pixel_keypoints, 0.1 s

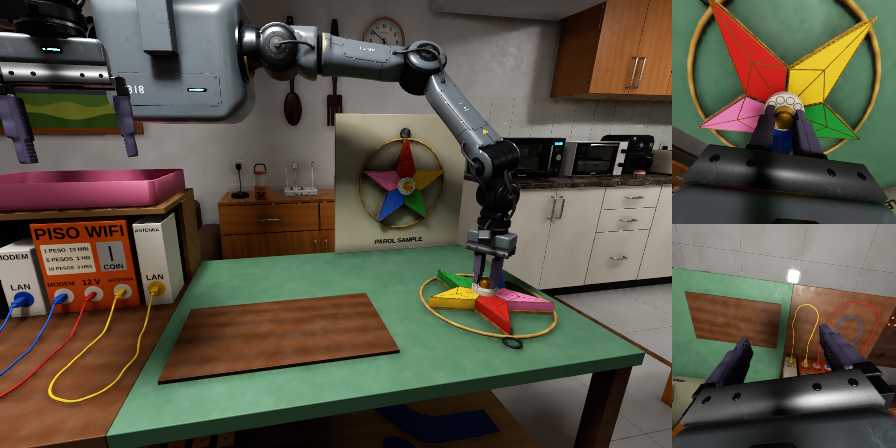R -316 -92 397, 6 97 25, -88 17 -45, 94. L 362 135 770, 0 96 27, -68 -19 70, 27. Base. Camera 396, 0 -96 -27

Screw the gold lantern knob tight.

R220230499 L654511500632574515665590484 B500500500
